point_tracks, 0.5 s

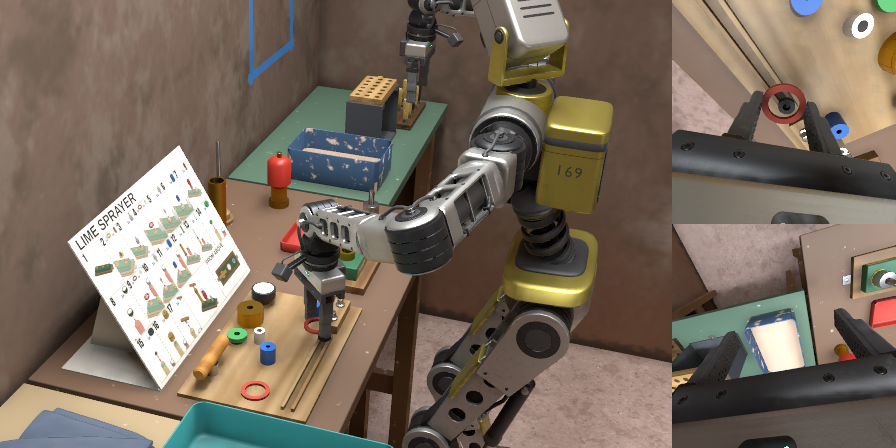R 188 -312 2175, -4 88 47, -30 44 -85, 110. L -33 175 1703, -4 88 47, -45 -43 78, 48. Base. Camera 1021, 4 -88 -47
0: (420.4, 37.3, 2.118)
1: (422.6, 79.2, 2.230)
2: (409.7, 97.1, 2.120)
10: (318.7, 262.6, 1.647)
11: (308.5, 310.5, 1.729)
12: (325.0, 329.7, 1.676)
base: (0.000, 0.000, 0.000)

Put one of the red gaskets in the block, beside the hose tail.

0: (420.3, 37.5, 2.119)
1: (422.5, 79.5, 2.230)
2: (409.6, 97.4, 2.120)
10: (334.8, 224.9, 1.748)
11: (325.4, 272.3, 1.829)
12: (339.5, 288.4, 1.779)
